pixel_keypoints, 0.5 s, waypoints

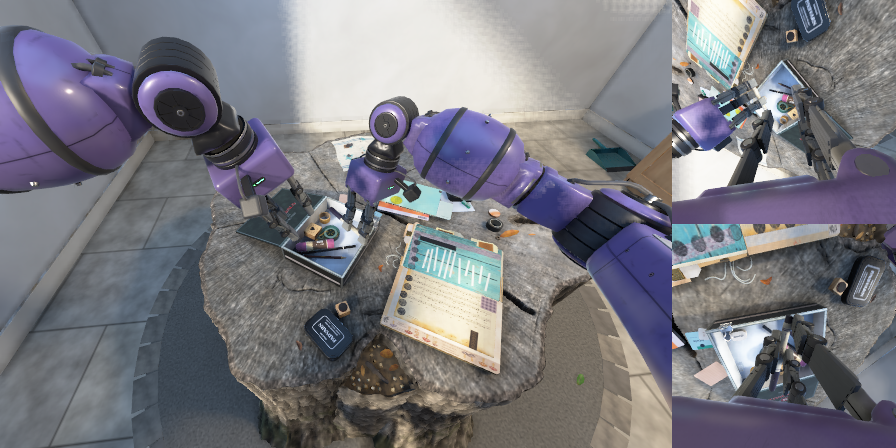R 53 10 601, -18 75 63, -74 32 -60, 11. L -73 -20 459, 31 44 84, -82 57 0, 34. Head -6 49. Camera 1122, 0 -66 -75

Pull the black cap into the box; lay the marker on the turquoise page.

R567477368537553325531556324 L455491602483531589499502582 E500500
